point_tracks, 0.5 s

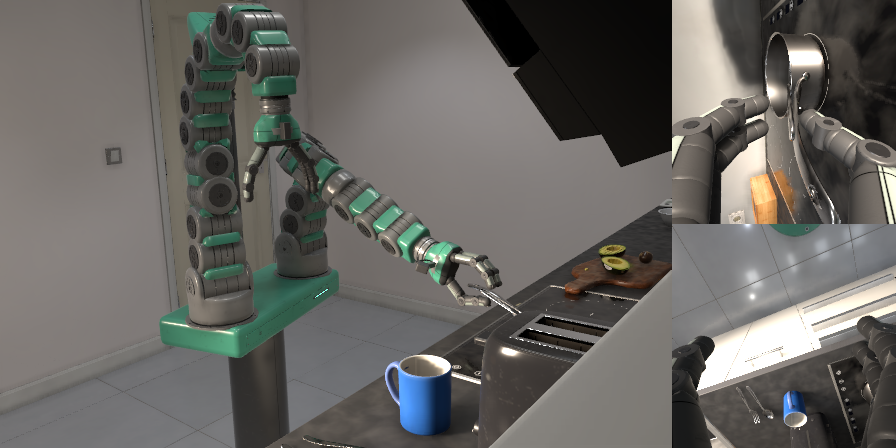R -108 -68 1211, 5 97 24, 86 -16 49, 120, tips 0 -69 146, 12 68 147, -12 68 147. L 300 133 1219, 65 46 -61, -20 87 44, 26, tips 0 22 145, 12 -21 147, -12 -21 147. Camera 493, -4 -98 -20
0: (275.9, 127.0, 1.183)
1: (247.3, 193.3, 1.177)
2: (311.4, 183.7, 1.246)
3: (0.000, -0.069, 0.146)
4: (0.012, 0.068, 0.147)
5: (-0.012, 0.068, 0.147)
10: (441.1, 259.9, 1.292)
11: (482.9, 299.6, 1.229)
12: (490.2, 280.5, 1.208)
13: (0.000, 0.022, 0.145)
14: (0.012, -0.021, 0.147)
15: (-0.012, -0.021, 0.147)

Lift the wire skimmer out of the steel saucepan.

0: (302.7, 141.2, 1.157)
1: (288.3, 203.6, 1.210)
2: (341.1, 193.1, 1.211)
3: (0.000, -0.055, 0.146)
4: (0.012, 0.046, 0.147)
5: (-0.012, 0.046, 0.147)
10: (441.1, 260.0, 1.292)
11: (484.4, 295.8, 1.225)
12: (488.7, 284.5, 1.213)
13: (0.000, 0.013, 0.145)
14: (0.012, -0.010, 0.147)
15: (-0.012, -0.010, 0.147)
